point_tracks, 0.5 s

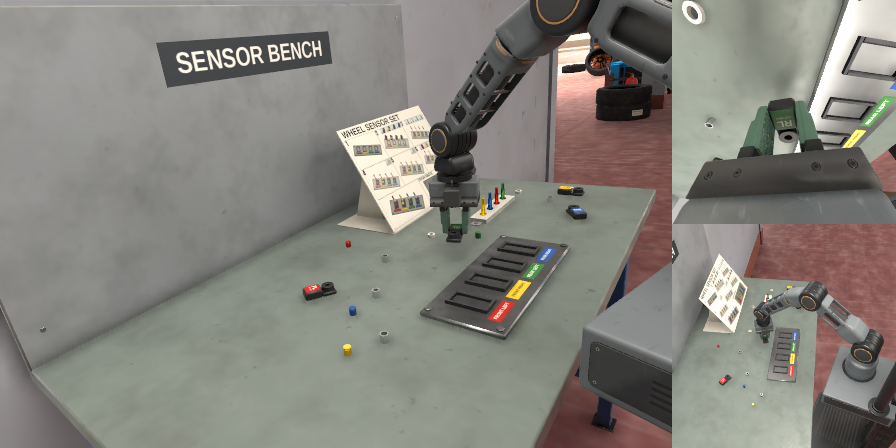R 256 3 946, 13 93 35, 92 2 -39, 29. Base. Camera 435, -13 -93 -34
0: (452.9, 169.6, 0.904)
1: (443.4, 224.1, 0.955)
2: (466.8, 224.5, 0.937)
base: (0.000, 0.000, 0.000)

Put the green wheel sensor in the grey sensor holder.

0: (472.6, 166.7, 0.867)
1: (470.3, 222.6, 0.917)
2: (477.5, 225.0, 0.900)
